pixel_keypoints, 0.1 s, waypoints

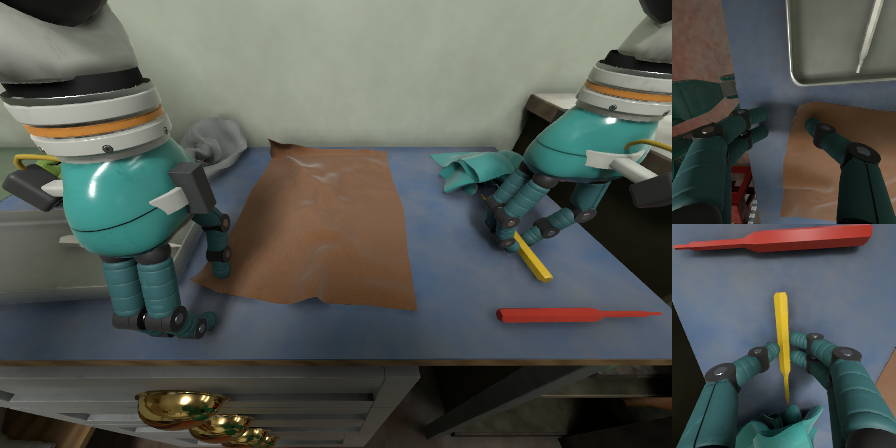R 227 14 293, 0 73 68, -100 0 -1, 9, tips 0 -13 145, 12 13 146, -12 13 146. L -127 66 232, 0 77 64, 6 -63 77, 40, tips 0 32 147, 12 -25 147, -12 -25 146. Base. Head 0 43. Camera 1048, 0 -73 -68

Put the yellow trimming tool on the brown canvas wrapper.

R755375502691515501675515501t500510496i500492497m500493497 L302469455378601438355666480t500484497i500500500m500500500 B499500500 E500499
